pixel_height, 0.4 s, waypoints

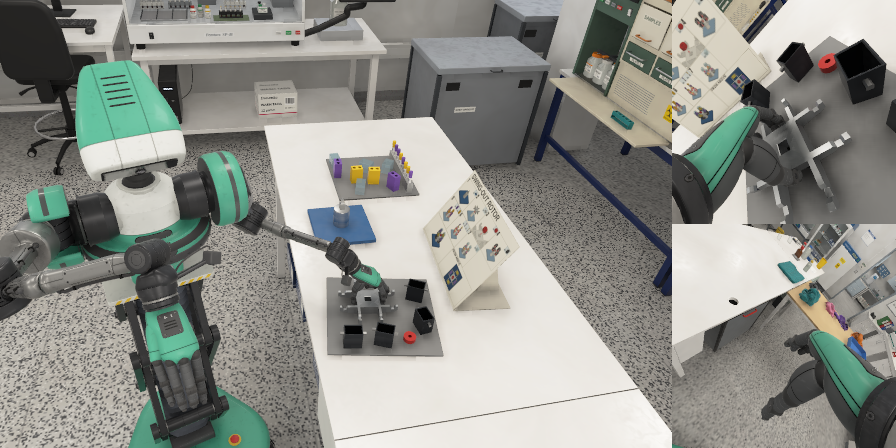R -217 791 578, 0 100 0, 48 0 -88, 96, tips 15 -12 123, 21 106 124, 4 106 125, -13 107 122, -28 104 102. L 161 1212 1179, 0 100 1, -100 0 -7, 72, tips 15 -4 125, 24 -91 126, 7 -91 126, -10 -40 66, -22 -39 59. Base. Camera 1245, 3 61 79, 100 -5 0

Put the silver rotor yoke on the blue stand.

R188372454 L367298038500500500481t501477499i499511501m499511499r500500497l501500497 B500500500
